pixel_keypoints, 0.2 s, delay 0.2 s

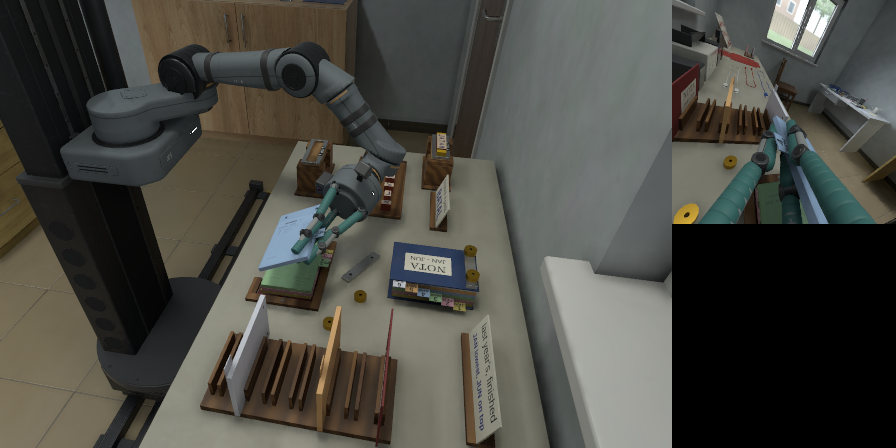R -58 51 771, -53 65 -54, -43 -76 -50, 14. Base. Camera 655, 2 -78 -62

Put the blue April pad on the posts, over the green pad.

R502500575466556564465544571 B500500500
